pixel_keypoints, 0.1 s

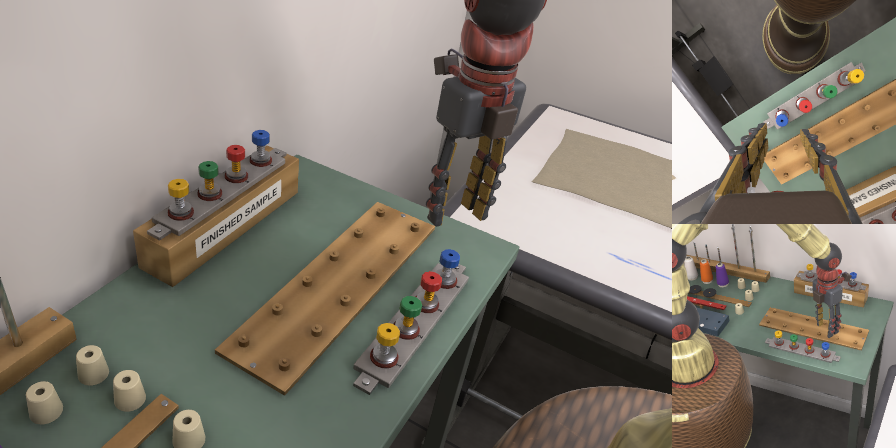R 162 -26 845, -7 79 61, -88 23 -41, 53. Camera 623, 7 -79 -60

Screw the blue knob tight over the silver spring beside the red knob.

R635314483641428486593447481
